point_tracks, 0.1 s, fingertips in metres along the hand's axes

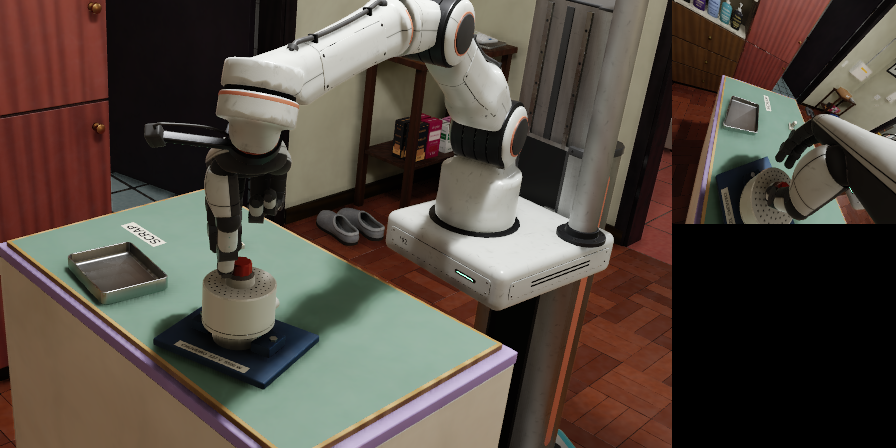R -145 34 1162, -8 90 42, -16 -43 89, 43, tips 25 32 177, 34 97 178, 9 97 178, -14 57 94, -31 56 84. Base. Camera 671, 8 -91 -42
0: (228.7, 165.1, 1.112)
1: (227.4, 259.9, 1.134)
2: (224.9, 238.2, 1.190)
3 thumb: (0.025, 0.032, 0.177)
4 index: (0.034, 0.097, 0.178)
5 middle: (0.009, 0.097, 0.178)
6 ring: (-0.014, 0.057, 0.094)
7 little: (-0.031, 0.056, 0.084)
base: (0.000, 0.000, 0.000)

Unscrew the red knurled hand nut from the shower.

0: (238.8, 171.0, 1.099)
1: (236.1, 266.8, 1.121)
2: (235.6, 244.3, 1.178)
3 thumb: (0.021, 0.031, 0.177)
7 little: (-0.030, 0.056, 0.084)
